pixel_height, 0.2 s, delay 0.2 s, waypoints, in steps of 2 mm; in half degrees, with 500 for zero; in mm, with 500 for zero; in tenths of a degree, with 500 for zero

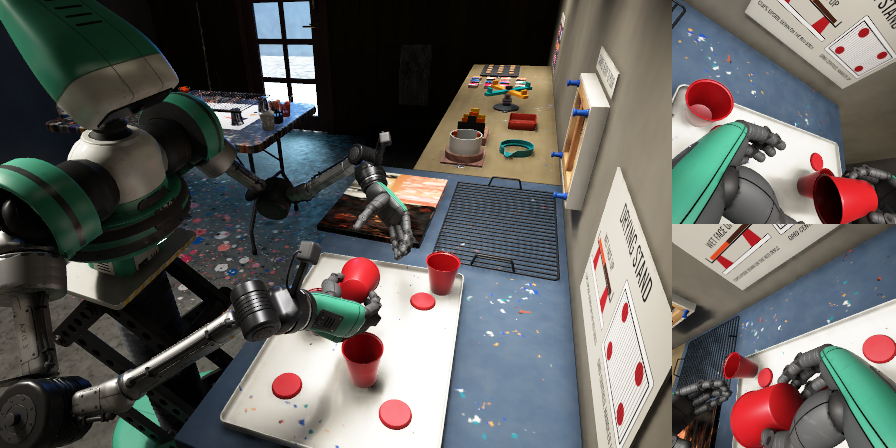R 7 481 570, 21 30 93, 81 48 -34, 48, tips 15 16 125, 21 78 125, 4 79 126, -12 73 122, -28 75 109. L 65 480 723, -39 29 -88, -86 -46 23, 89, tips 15 5 124, 21 -98 126, 4 -98 125, -12 -98 122, -28 -99 105. Base. Camera 1480, -3 52 85, 100 5 0

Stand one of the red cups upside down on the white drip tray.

R372310500466490500486t500506499i500496500m500497500r500500500l500500500 L409230500526513478500t500500500i500500500m500500500r500500500l500500500 B500500500
